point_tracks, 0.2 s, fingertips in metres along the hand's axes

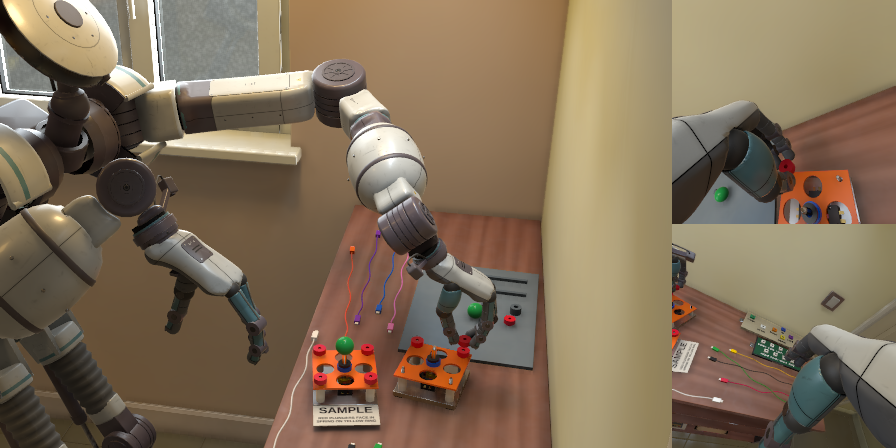R -177 162 1322, -1 89 45, 92 19 -35, 119, tips 21 -14 152, 30 130 154, 6 130 155. L 243 209 1694, -1 90 45, -100 2 -5, 14, tips 21 -37 153, 34 -74 155, 9 -71 154. Base. Camera 1059, 1 -89 -45
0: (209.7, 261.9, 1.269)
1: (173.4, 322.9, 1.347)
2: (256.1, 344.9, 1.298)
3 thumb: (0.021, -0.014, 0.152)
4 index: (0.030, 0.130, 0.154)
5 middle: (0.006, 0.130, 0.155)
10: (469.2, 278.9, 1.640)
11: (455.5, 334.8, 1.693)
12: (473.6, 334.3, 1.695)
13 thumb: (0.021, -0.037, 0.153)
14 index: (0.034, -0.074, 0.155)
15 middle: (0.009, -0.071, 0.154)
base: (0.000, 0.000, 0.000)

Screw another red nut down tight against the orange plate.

0: (209.4, 261.6, 1.268)
1: (173.2, 322.7, 1.346)
2: (255.9, 344.6, 1.297)
10: (463.3, 286.9, 1.609)
11: (453.6, 343.8, 1.661)
12: (464.0, 342.6, 1.664)
13 thumb: (0.022, -0.047, 0.150)
14 index: (0.033, -0.066, 0.153)
15 middle: (0.008, -0.068, 0.152)
